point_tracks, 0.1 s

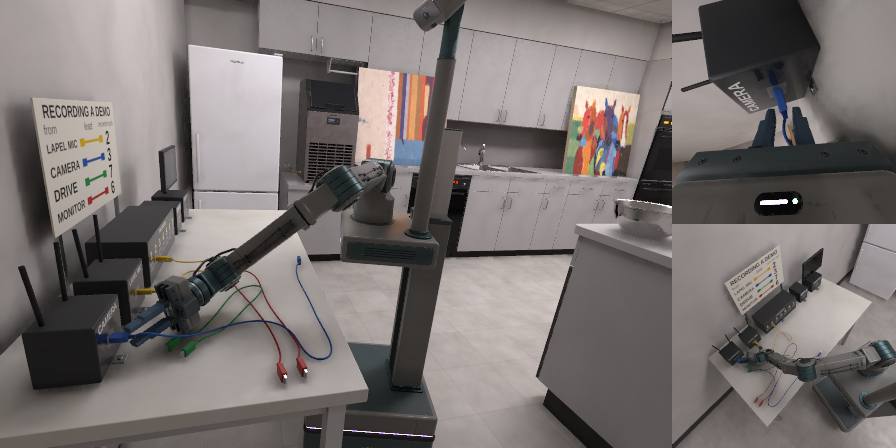R -377 207 645, -47 39 -79, 14 92 37, 22. Base. Camera 470, 8 -95 -29
0: (186.8, 296.9, 0.740)
1: (130.9, 323.6, 0.637)
2: (138.8, 341.3, 0.652)
base: (0.000, 0.000, 0.000)

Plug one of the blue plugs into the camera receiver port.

0: (186.8, 297.1, 0.739)
1: (130.2, 321.7, 0.635)
2: (138.5, 342.0, 0.652)
base: (0.000, 0.000, 0.001)
